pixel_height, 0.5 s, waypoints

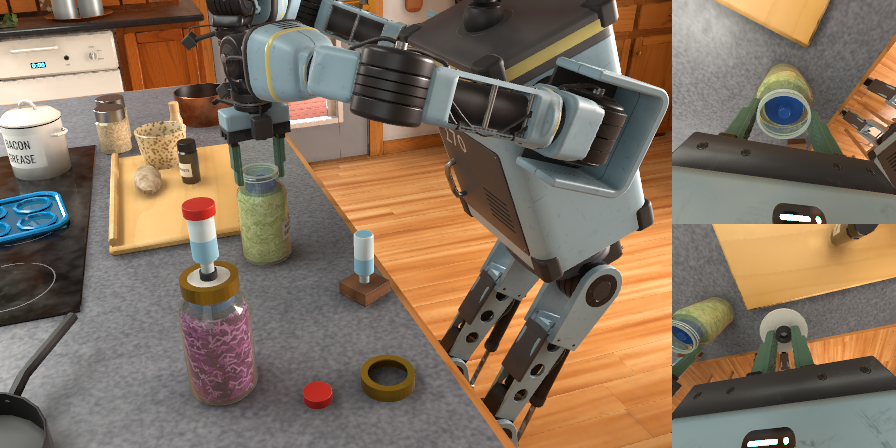R -200 365 1232, 0 100 1, -30 -1 95, 21. L -150 429 1037, 0 100 1, 89 0 46, 65. Base. Camera 592, -2 46 89, 100 3 0

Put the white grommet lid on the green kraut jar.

R241105228500500500479 L259175159500500500525 B500500500
